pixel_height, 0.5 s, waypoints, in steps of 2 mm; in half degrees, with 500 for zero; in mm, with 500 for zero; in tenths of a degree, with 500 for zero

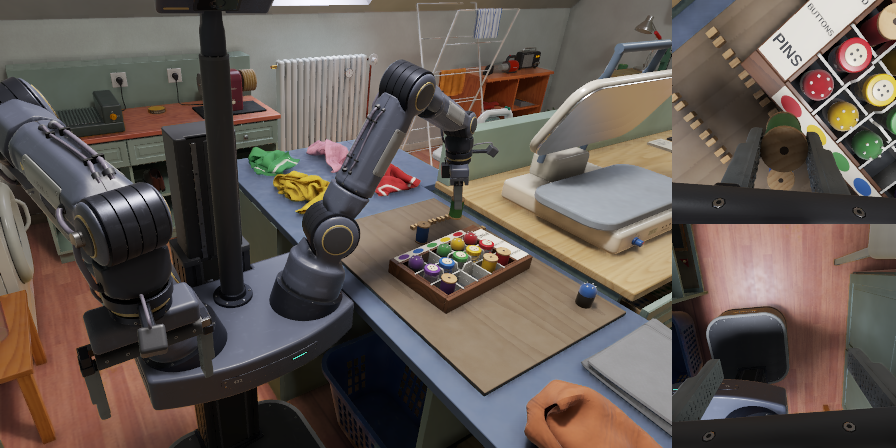R -195 461 402, 0 100 0, -84 0 -55, 110. L 366 593 1192, 14 99 -2, -16 0 -99, 37. Base. Camera 1598, 2 50 87, 100 -4 0

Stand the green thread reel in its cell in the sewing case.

R156384568500500500500 L480243493500527500494 B500500500
